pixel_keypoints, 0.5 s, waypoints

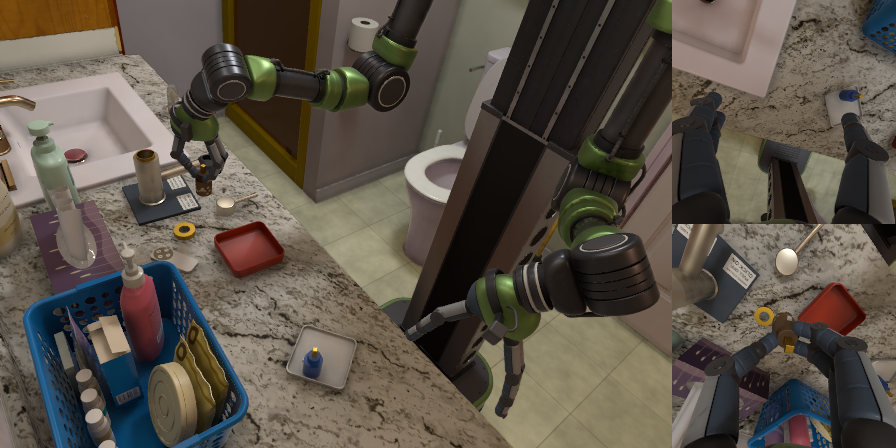R -275 -105 975, -8 74 67, 98 17 -7, 12, tips 0 -14 144, 12 17 146, -12 14 145. L 169 196 656, -39 80 45, -77 -55 33, 126, tips 0 75 145, 12 -74 147, -12 -74 147. Base. Camera 776, 13 -73 -67

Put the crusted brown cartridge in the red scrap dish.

R403421511402490508412489514t500520490i500482492m500487495 L668616500 B500500500
